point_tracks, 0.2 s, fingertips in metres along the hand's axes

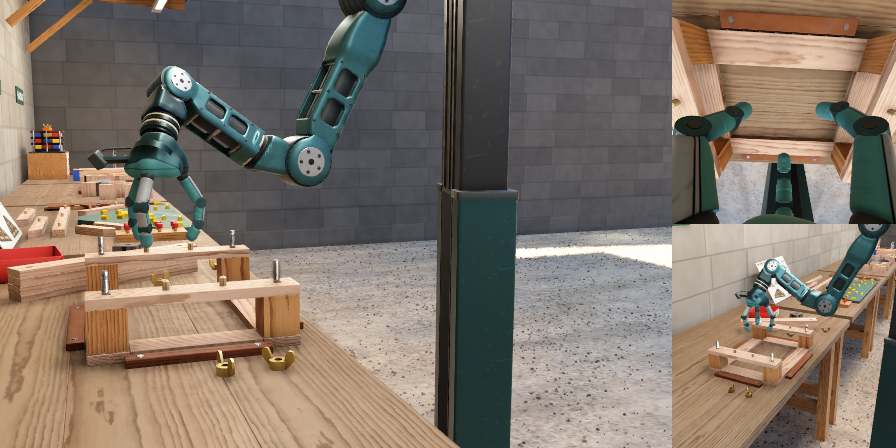R -285 16 1143, 0 99 12, 14 -12 98, 85, tips 0 -51 153, 44 25 153, -44 25 153. Base. Camera 306, 0 -99 -13
0: (156.1, 158.1, 1.128)
1: (145.4, 237.2, 1.092)
2: (170.2, 228.4, 1.194)
3 thumb: (0.000, -0.051, 0.153)
4 index: (0.044, 0.025, 0.153)
5 middle: (-0.044, 0.025, 0.153)
base: (0.000, 0.000, 0.000)

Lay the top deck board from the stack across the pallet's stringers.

0: (146.3, 157.3, 1.171)
1: (130.9, 233.4, 1.137)
2: (165.2, 225.0, 1.236)
3 thumb: (0.000, -0.050, 0.153)
4 index: (0.043, 0.026, 0.153)
